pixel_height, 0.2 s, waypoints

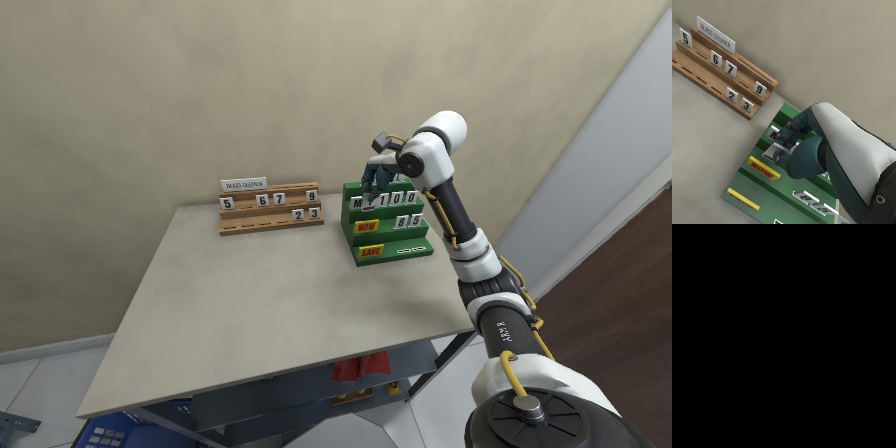R 101 321 492, -19 98 -2, -35 -5 94, 0, tips 15 38 123, 24 53 125, 7 52 125, -10 43 56, -22 42 51. Base. Head -28 35. Camera 513, 3 65 76, 100 -5 0

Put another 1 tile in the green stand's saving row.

R369195191500500500501t501512496i499494498m499493497r500500500l500500500 B499499443
